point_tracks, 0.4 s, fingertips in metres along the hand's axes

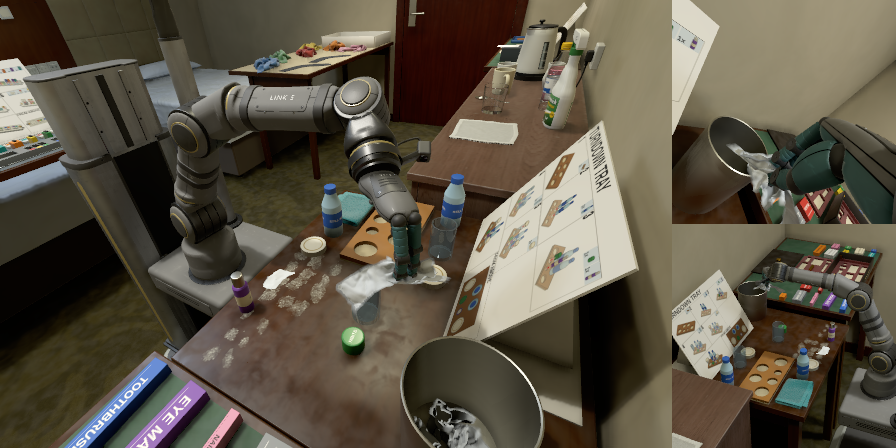R 79 52 373, 13 96 24, 7 23 -97, 0, tips 13 32 105, 21 39 104, 5 40 106. Base. Camera 481, -7 -81 -58
0: (394.9, 163.3, 0.344)
1: (401.3, 265.1, 0.383)
2: (406.1, 271.5, 0.363)
3 thumb: (0.013, 0.032, 0.105)
4 index: (0.021, 0.039, 0.104)
5 middle: (0.005, 0.040, 0.106)
base: (0.000, 0.000, 0.000)

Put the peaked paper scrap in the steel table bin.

0: (454.3, 222.1, 0.289)
1: (466.6, 342.8, 0.312)
2: (479.7, 352.6, 0.293)
3 thumb: (0.014, 0.049, 0.099)
4 index: (0.017, 0.031, 0.100)
5 middle: (0.004, 0.033, 0.102)
